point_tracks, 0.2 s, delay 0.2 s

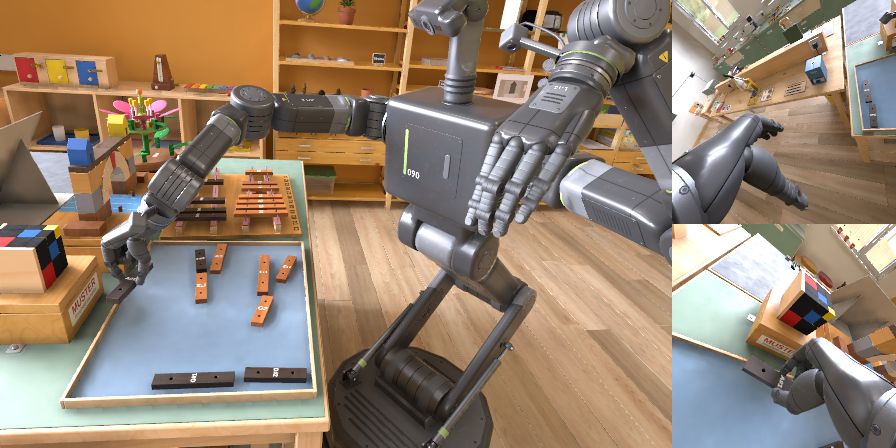R -392 102 827, -7 89 44, -99 -11 8, 10, tips 15 29 124, 15 64 126, 7 43 68, -10 41 60, -22 40 54. L 194 -21 491, -7 89 44, 76 -24 60, 96, tips 15 12 123, 21 -106 124, 4 -106 125, -13 -107 122, -28 -104 102. Base. Camera 586, 7 -90 -44
0: (119.6, 219.9, 0.774)
1: (136.8, 277.4, 0.825)
2: (121.7, 275.5, 0.828)
3: (0.015, 0.029, 0.124)
4: (0.015, 0.064, 0.126)
5: (0.007, 0.043, 0.068)
6: (-0.010, 0.041, 0.060)
7: (-0.022, 0.040, 0.054)
10: (534.6, 95.9, 0.438)
11: (530.9, 194.1, 0.526)
12: (477.4, 216.4, 0.456)
13: (0.015, 0.012, 0.123)
14: (0.021, -0.106, 0.124)
15: (0.004, -0.106, 0.125)
16: (-0.013, -0.107, 0.122)
17: (-0.028, -0.104, 0.102)
base: (0.000, 0.000, 0.000)

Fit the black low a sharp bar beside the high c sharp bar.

0: (118.8, 218.5, 0.771)
1: (134.0, 275.9, 0.824)
2: (123.9, 274.6, 0.825)
3: (0.015, 0.034, 0.123)
4: (0.015, 0.059, 0.125)
7: (-0.021, 0.040, 0.055)
10: (534.0, 95.5, 0.438)
11: (530.5, 193.8, 0.526)
12: (476.9, 216.1, 0.456)
